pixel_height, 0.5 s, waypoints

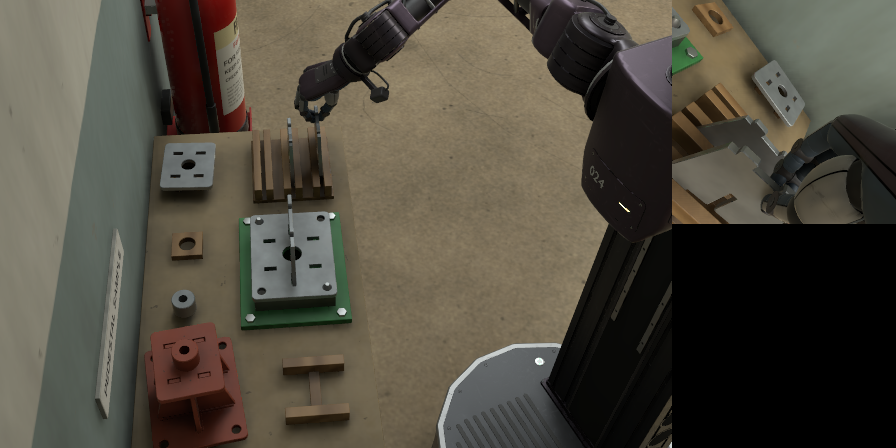R -20 973 1080, -2 98 20, -100 0 -9, 0, tips 14 36 104, 19 48 104, 5 49 106, -8 34 55, -18 33 50. Base. Camera 1088, 1 76 65, 100 -1 0

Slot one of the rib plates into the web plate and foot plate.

R312102182498469497499t503525487i498482491m497495499r500500500l500500500 B500500500
